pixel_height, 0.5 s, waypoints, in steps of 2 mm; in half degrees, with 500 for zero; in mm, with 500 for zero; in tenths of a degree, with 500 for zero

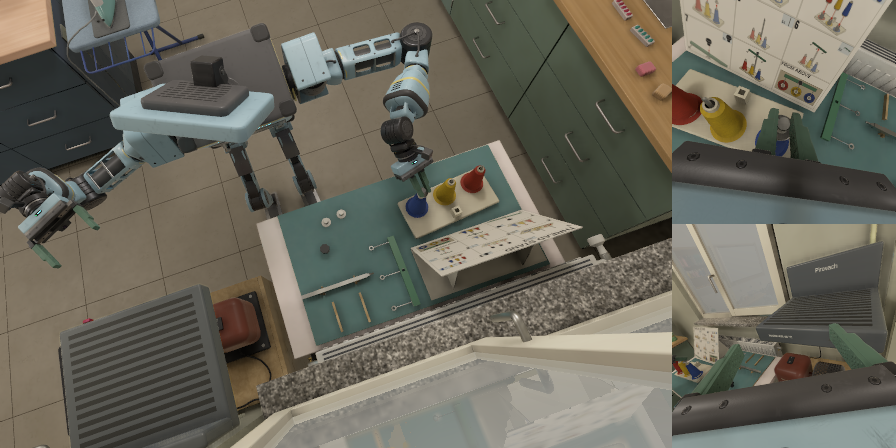R -681 819 217, 75 7 -66, -66 2 -75, 110. L 188 1096 439, 41 66 -63, -83 0 -56, 16. Base. Camera 2037, -7 95 29, 100 7 0

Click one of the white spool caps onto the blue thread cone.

R073243609 L422191464500500500484 B500500500
